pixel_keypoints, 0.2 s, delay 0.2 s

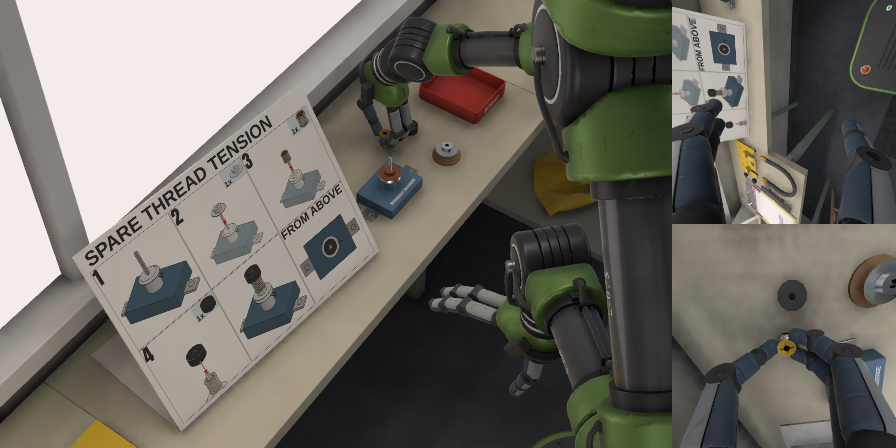R 80 -153 1862, 3 65 76, 68 54 -49, 10, tips 0 -13 145, 12 14 146, -12 13 146. L 182 149 1390, -41 25 88, 63 77 8, 126, tips 0 75 145, 12 -74 147, -12 -74 147. Base. Camera 1349, -2 -65 -76

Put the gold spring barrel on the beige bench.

R547287502539358503555374501t500496500i500504500m500505500 L698652500680742500607610500 B500500500
